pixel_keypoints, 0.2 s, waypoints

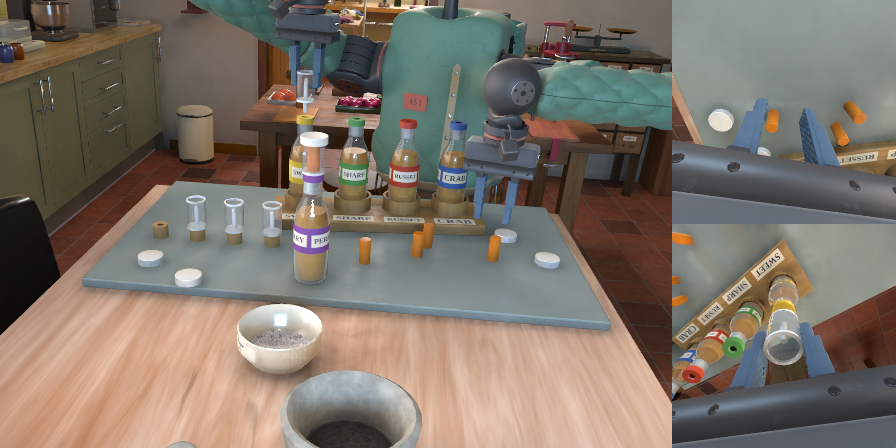R -56 -272 1207, -5 92 40, -93 -19 33, 34. L 260 -18 1060, -4 92 40, -92 -19 33, 36. Base. Camera 1449, 4 -92 -40

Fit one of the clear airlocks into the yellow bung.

R472195503481296505459292503 L665378500 B500500500
